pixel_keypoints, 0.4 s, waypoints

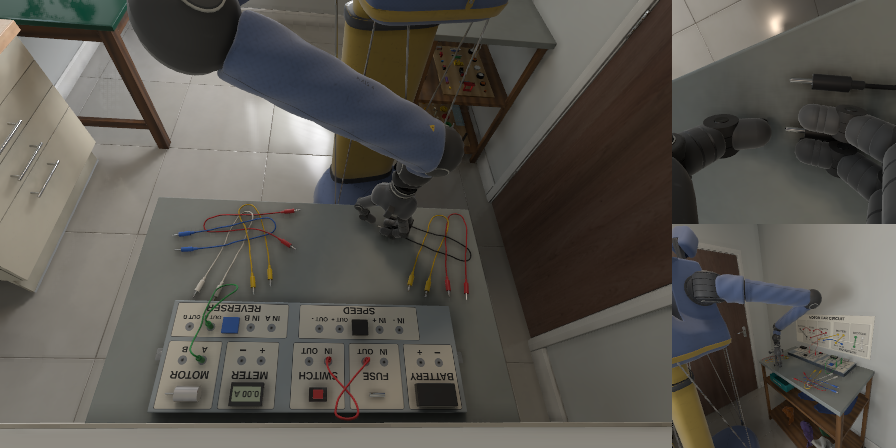R 115 2 925, -19 45 87, 89 45 -4, 19, tips 0 -22 159, 15 20 160, -15 20 160. Base. Camera 793, 8 -51 -86

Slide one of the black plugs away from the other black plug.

R554470510535499509545506509t500500500i500500500m500500500 B500500500
